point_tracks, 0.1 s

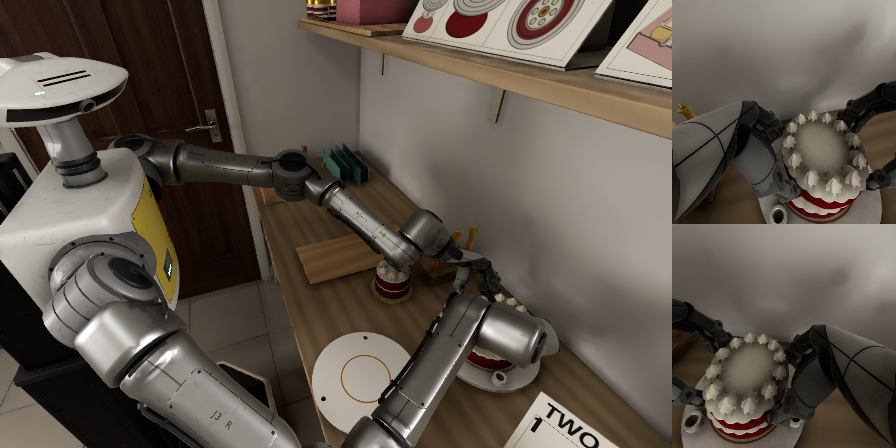R 367 242 689, -3 47 88, 99 -8 8, 82, tips 11 2 134, 23 103 135, 6 98 135, -11 95 131. L 338 180 775, 22 96 18, -89 27 -36, 80, tips 11 -4 134, 24 -100 135, 6 -101 135, -11 -95 131. Base. Camera 709, -2 -82 -58
0: (542.4, 326.6, 0.583)
1: (485.5, 340.0, 0.685)
2: (531.6, 335.0, 0.693)
3: (0.011, 0.002, 0.134)
4: (0.023, 0.103, 0.135)
5: (0.006, 0.098, 0.135)
6: (-0.011, 0.095, 0.131)
10: (470.0, 251.0, 0.754)
11: (461.7, 306.3, 0.757)
12: (492.7, 291.4, 0.792)
13: (0.011, -0.004, 0.134)
14: (0.024, -0.100, 0.135)
15: (0.006, -0.101, 0.135)
16: (-0.011, -0.095, 0.131)
base: (0.000, 0.000, 0.000)

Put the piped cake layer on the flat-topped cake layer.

0: (541.8, 325.1, 0.584)
1: (488.9, 338.2, 0.687)
2: (527.3, 333.9, 0.694)
3: (0.013, 0.015, 0.134)
4: (0.024, 0.093, 0.136)
5: (0.006, 0.097, 0.135)
10: (470.1, 251.4, 0.752)
11: (462.3, 306.7, 0.756)
12: (492.7, 292.0, 0.790)
13: (0.011, -0.006, 0.134)
14: (0.025, -0.098, 0.135)
15: (0.006, -0.100, 0.135)
